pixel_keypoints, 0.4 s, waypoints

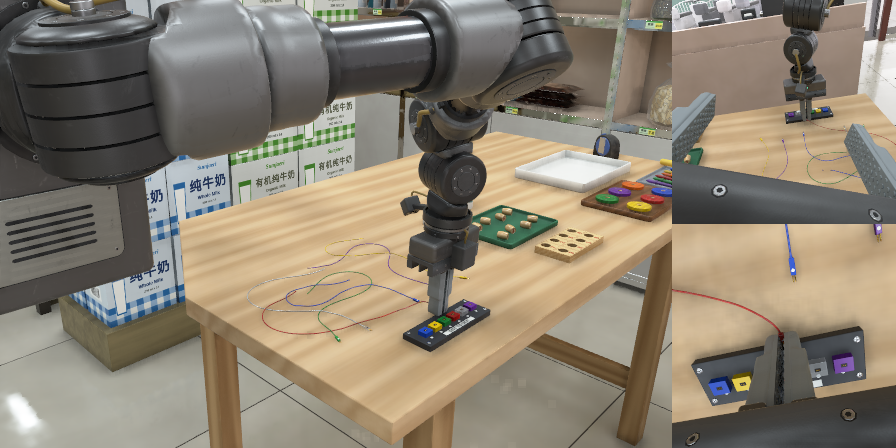R 154 122 960, -3 92 38, 71 -25 66, 3. L -38 -221 1137, 65 41 -64, -74 52 -42, 110. Camera 479, 0 -93 -36

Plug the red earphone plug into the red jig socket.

R599501511599620492610611495 L439287500450339500505291500
